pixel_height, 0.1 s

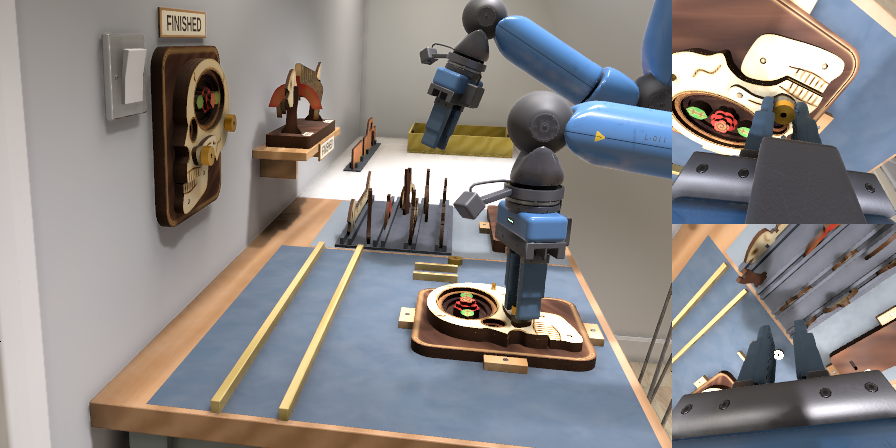R 181 175 1268, -31 95 4, 60 16 79, 24. L 240 315 832, 0 100 0, 16 0 -99, 24. Camera 371, 1 25 97, 100 -3 0

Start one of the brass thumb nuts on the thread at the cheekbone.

R434139196 L521304056500510500496
